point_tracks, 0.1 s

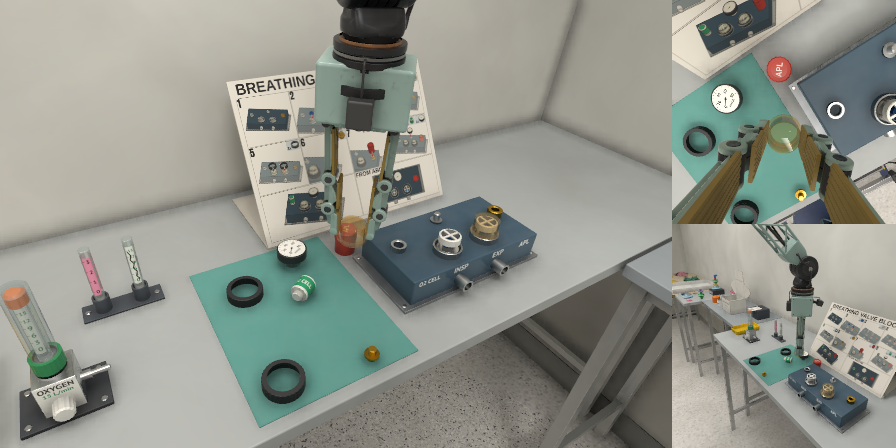R 27 -8 690, -5 82 57, 98 14 -11, 41. Base. Camera 512, 4 -82 -57
0: (359.5, 146.1, 0.621)
1: (333.1, 214.9, 0.693)
2: (372.7, 220.5, 0.687)
base: (0.000, 0.000, 0.000)

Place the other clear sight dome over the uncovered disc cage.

0: (396.0, 139.0, 0.623)
1: (368.2, 208.7, 0.696)
2: (405.6, 213.5, 0.689)
